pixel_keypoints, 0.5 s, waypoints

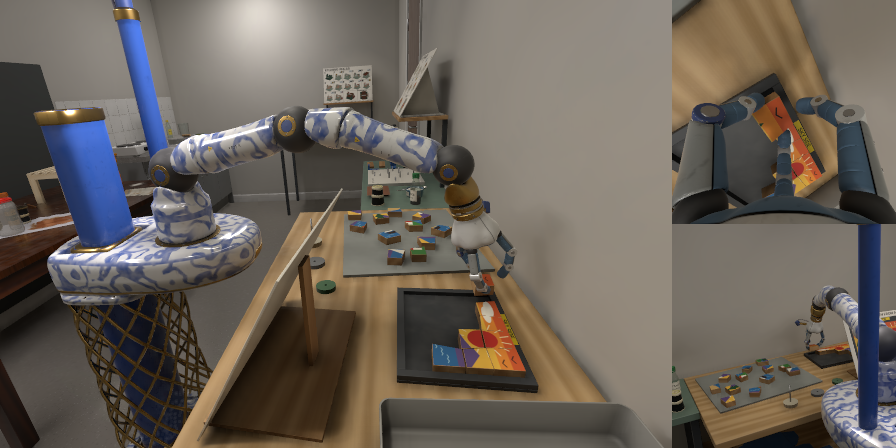R 315 108 729, 40 85 33, 39 16 -91, 45, tips 0 -34 147, 21 12 144, -30 17 147. Base. Camera 448, -6 -93 -35

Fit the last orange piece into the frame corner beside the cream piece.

R634510508641578495660588515t500506497i500500500m506491498 B500500500
